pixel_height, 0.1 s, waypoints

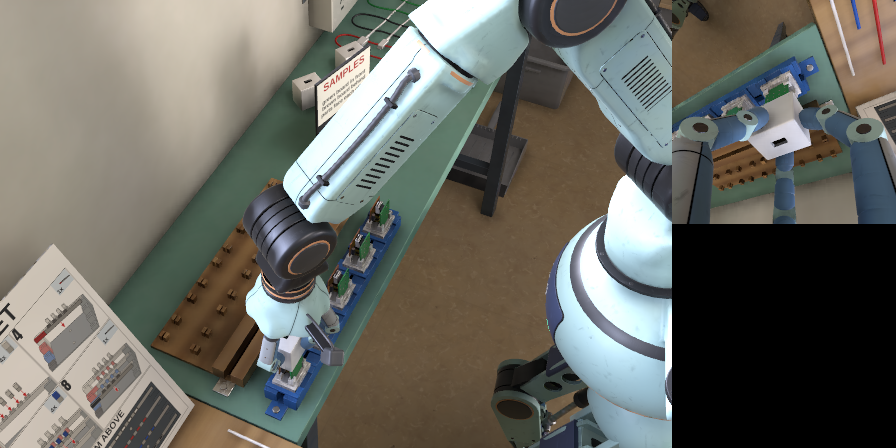R -64 914 584, -6 99 11, -99 -5 -9, 34, tips 0 -24 146, 20 12 146, -23 14 146. Base. Camera 1031, 0 76 65, 100 0 0

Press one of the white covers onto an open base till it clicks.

R287343110503500499485t500516493i483491492m519487490 B500500500
